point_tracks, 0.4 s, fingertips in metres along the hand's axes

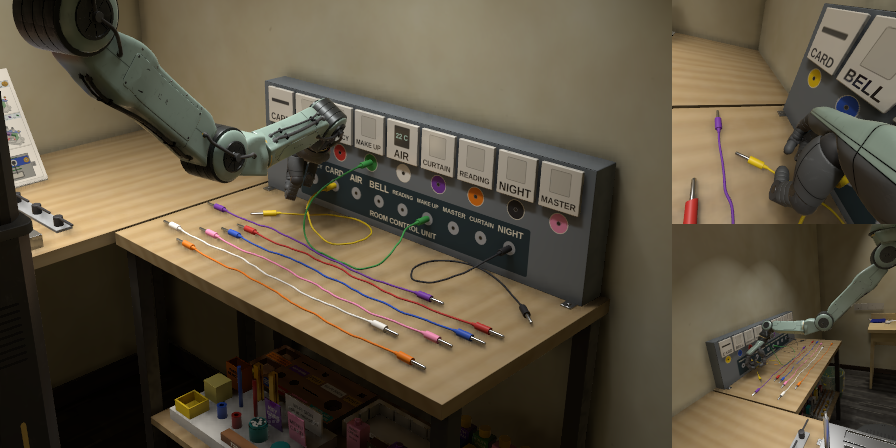R -109 -65 2109, -27 89 36, -5 -38 92, 12, tips 22 34 129, 23 78 131, 8 53 90, -13 49 80. Camera 1620, 0 -92 -39
0: (301.1, 146.4, 2.066)
1: (287.6, 197.3, 2.094)
2: (287.6, 192.3, 2.123)
3 thumb: (0.022, 0.034, 0.129)
4 index: (0.023, 0.078, 0.131)
5 middle: (0.008, 0.053, 0.090)
6 ring: (-0.013, 0.049, 0.080)

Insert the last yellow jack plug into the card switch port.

0: (301.6, 147.8, 2.068)
1: (288.0, 198.4, 2.097)
2: (288.0, 193.3, 2.127)
